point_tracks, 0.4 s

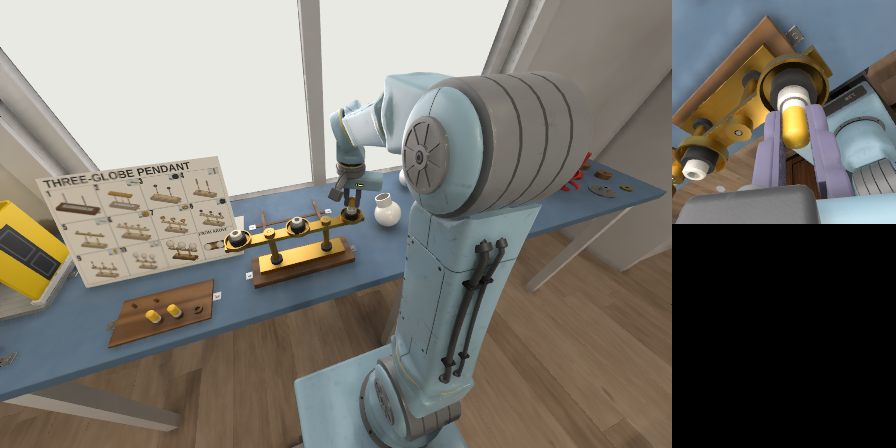R 34 -59 600, 0 72 69, 98 12 -13, 16. Base. Camera 1429, 0 -72 -69
0: (350.0, 159.0, 0.516)
1: (341.3, 199.8, 0.602)
2: (354.8, 201.2, 0.597)
base: (0.000, 0.000, 0.000)

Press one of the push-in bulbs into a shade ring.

0: (350.0, 158.6, 0.515)
1: (339.4, 199.3, 0.602)
2: (356.8, 201.2, 0.596)
